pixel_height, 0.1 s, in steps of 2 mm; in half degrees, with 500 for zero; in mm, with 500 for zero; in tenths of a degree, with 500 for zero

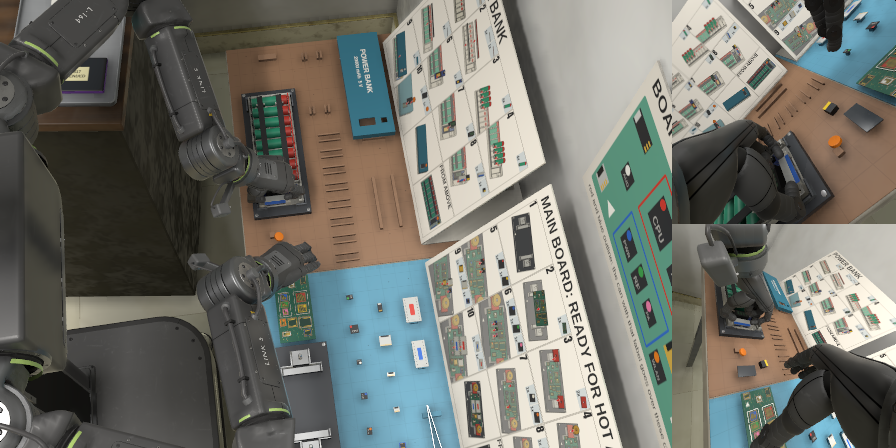R -74 1204 438, 0 100 0, 65 0 76, 81, tips 13 -10 103, 18 89 104, 3 90 105, -10 90 102, -24 88 86. L -88 1265 600, -4 100 5, -99 -3 -14, 19, tips 14 -16 91, 14 -60 92, 6 -37 58, -8 -35 51, -18 -33 46. Base. Camera 2140, 1 92 40, 100 -1 0

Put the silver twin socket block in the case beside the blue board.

R279274468t500500500i500500500m500500500r500500500l500500500 L274199436500501497496t500498499i500503499m500500501r500500500l500500500 B500500500
